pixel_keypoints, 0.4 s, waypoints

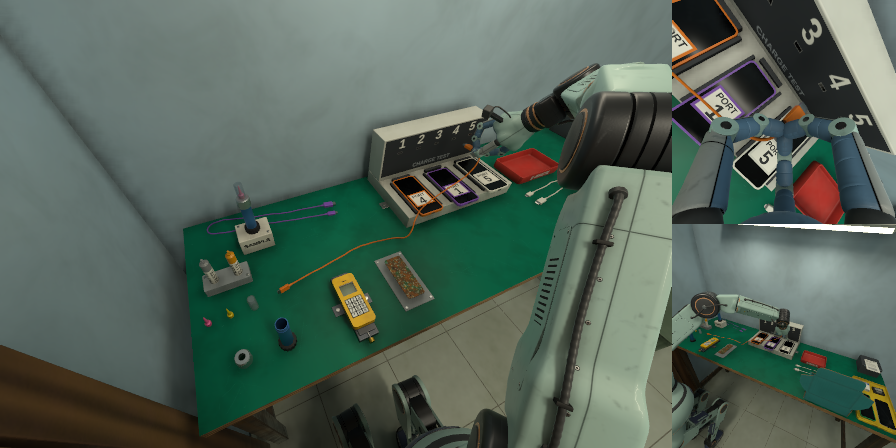R 383 -203 753, -37 20 91, 66 -63 41, 0, tips 0 -8 133, 5 4 131, -7 5 133. Base. Camera 558, 0 -67 -75

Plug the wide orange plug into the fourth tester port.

R671356532629392528632386527t500506496i495496496m507495494 B500500500
